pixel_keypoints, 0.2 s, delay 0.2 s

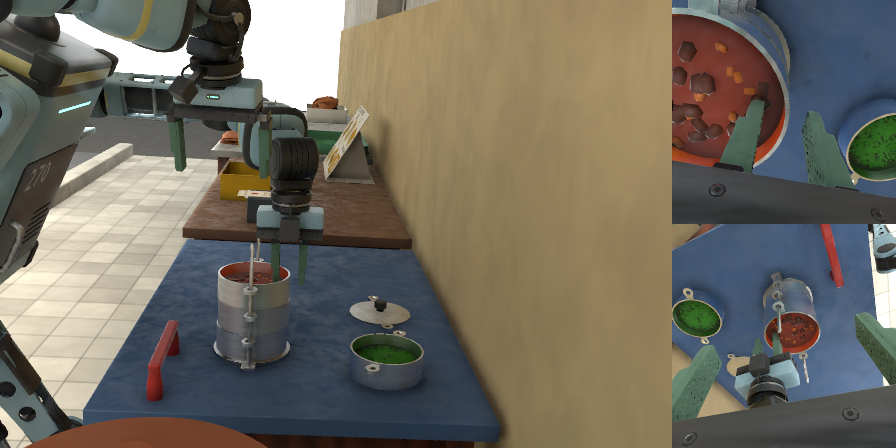R -160 -83 973, -3 88 48, -99 -9 11, 110. L -82 91 1203, -5 96 26, 100 4 4, 32. Base. Camera 540, 6 -97 -25

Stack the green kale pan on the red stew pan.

R382286500 L455458495 B500500500
